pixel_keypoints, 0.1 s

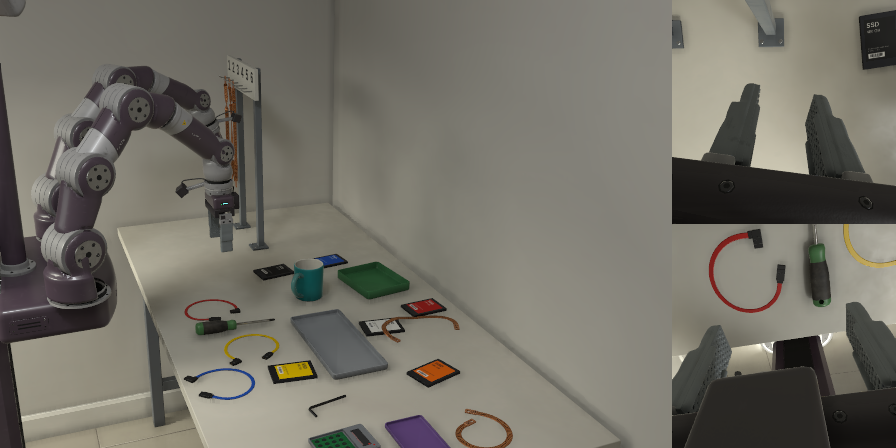R -283 38 1922, -1 94 34, 39 32 -86, 94. L -325 -162 2311, 31 83 47, 20 42 -88, 38. Base. Camera 923, 1 -94 -34

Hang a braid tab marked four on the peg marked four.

R383452500379510500391533500 L386386496398446497398434497 B500500500
